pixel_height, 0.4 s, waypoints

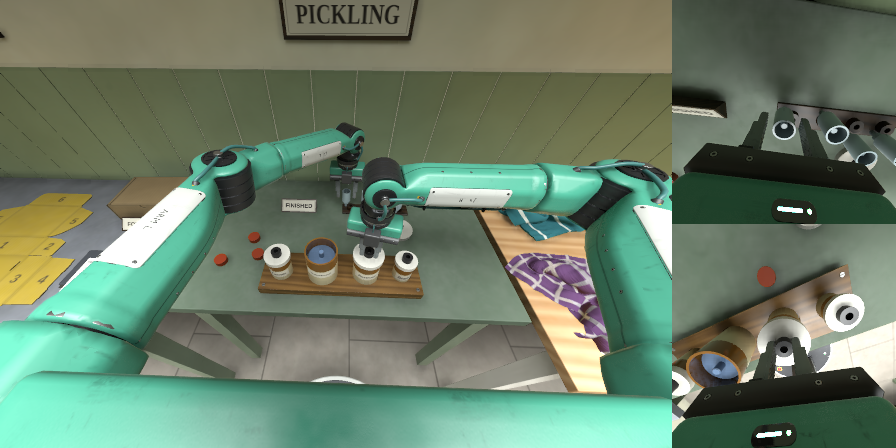R 82 456 318, 0 100 1, 97 0 -26, 23. L 37 525 615, 0 100 0, 100 0 -9, 46. Base. Camera 589, 0 75 67, 100 0 0

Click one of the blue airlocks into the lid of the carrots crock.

R368254115500500500494 L345193064500500500477 B500500500
